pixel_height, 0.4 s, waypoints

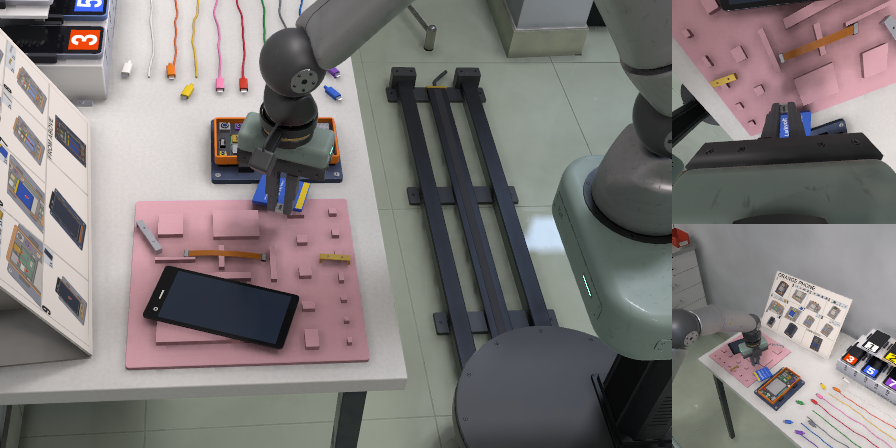R -1 875 869, -2 100 0, -97 -2 23, 10. Camera 918, 6 72 69, 100 -8 0

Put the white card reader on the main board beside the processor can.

R263151056500475510499
